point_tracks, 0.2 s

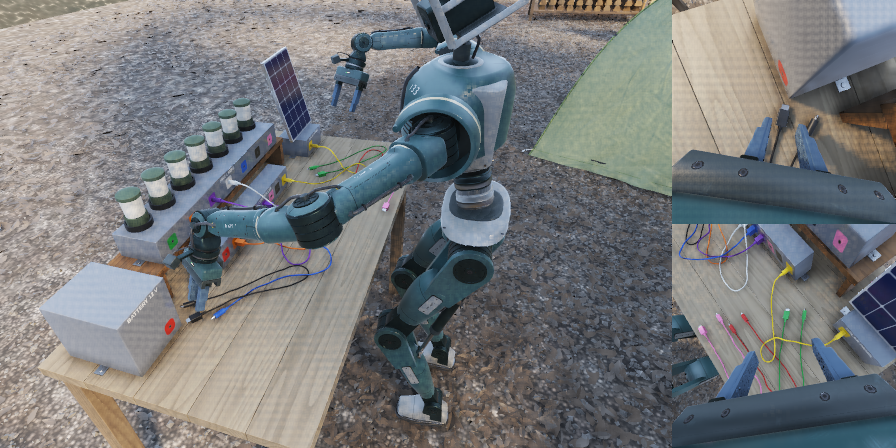R 25 -407 1498, -28 92 27, -73 -39 56, 75. L -333 183 1039, -25 89 39, -61 -46 65, 34. Base. Camera 813, -5 -79 -61
0: (352.6, 69.2, 1.466)
1: (352.8, 107.9, 1.472)
2: (332.3, 101.4, 1.525)
10: (202.4, 256.4, 0.992)
11: (191.1, 293.3, 1.056)
12: (200.2, 306.1, 1.021)
base: (0.000, 0.000, 0.000)

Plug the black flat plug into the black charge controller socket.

0: (352.6, 69.1, 1.466)
1: (352.8, 107.8, 1.472)
2: (332.3, 101.4, 1.525)
10: (203.1, 263.6, 1.000)
11: (191.9, 299.5, 1.065)
12: (200.6, 312.6, 1.030)
